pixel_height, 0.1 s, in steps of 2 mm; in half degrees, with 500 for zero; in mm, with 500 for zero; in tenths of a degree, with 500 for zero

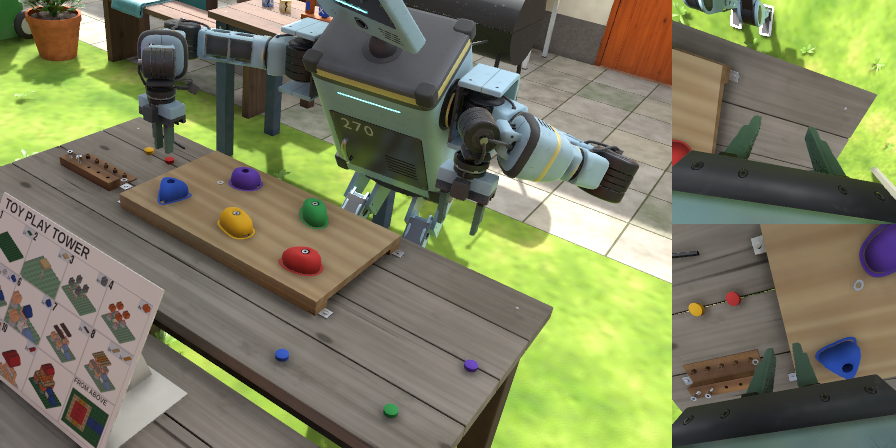R -346 774 1487, 1 100 0, 81 -1 -59, 24. L 321 729 1172, 0 100 0, 86 0 -51, 62. Base. Camera 1684, 5 54 84, 100 -9 0

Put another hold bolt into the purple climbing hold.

R137141455500500501500
